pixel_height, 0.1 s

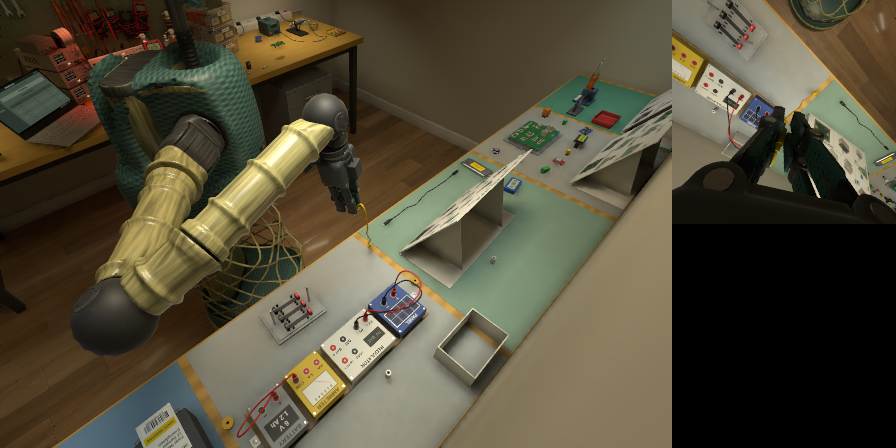R 9 564 596, 18 98 1, 41 -8 91, 11. Base. Camera 893, -3 73 68, 100 3 0

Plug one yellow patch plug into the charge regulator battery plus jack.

R343220311499506503489 B500500500
